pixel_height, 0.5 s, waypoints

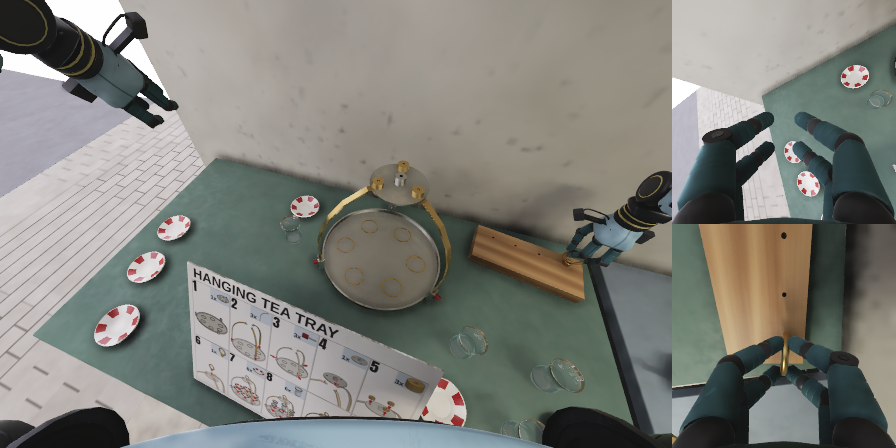R 624 551 330, 0 100 0, 47 0 88, 2, tips 19 -7 130, 19 11 130, -19 8 130, -19 -10 130. L -327 225 450, 0 77 64, 71 45 -54, 21, tips 19 18 131, 19 -18 131, -19 -18 131, -19 18 131. Base. Head 0 52. Camera 634, 0 79 61, 100 0 0

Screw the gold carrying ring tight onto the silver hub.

R588247112500500500498t500513494i500480490m500481490r500519491 L155103409500500500501t500500500i500499500m500499500r500500500 B500500500
